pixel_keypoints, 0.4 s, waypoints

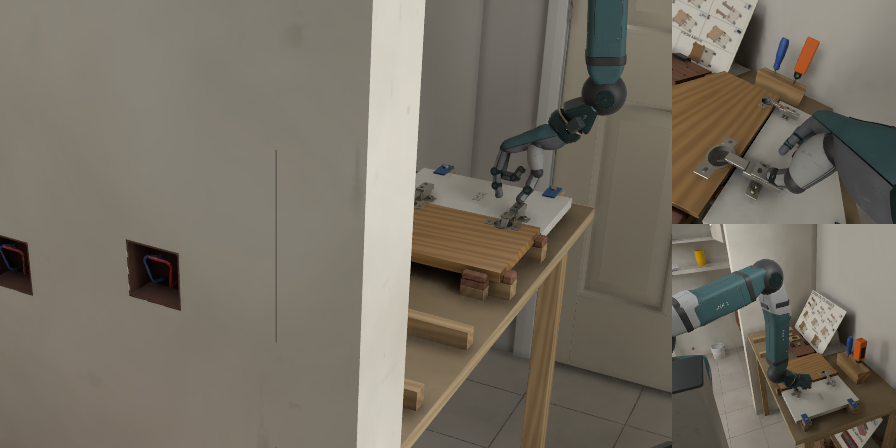R 311 -54 1968, -22 96 14, -84 -26 47, 13, tips 16 28 124, 15 68 125, 7 44 74. Base. Camera 825, 2 -91 -41

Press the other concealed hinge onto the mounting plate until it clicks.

R689357501682459501662451502t497496501i500500500m500500500 B499500500
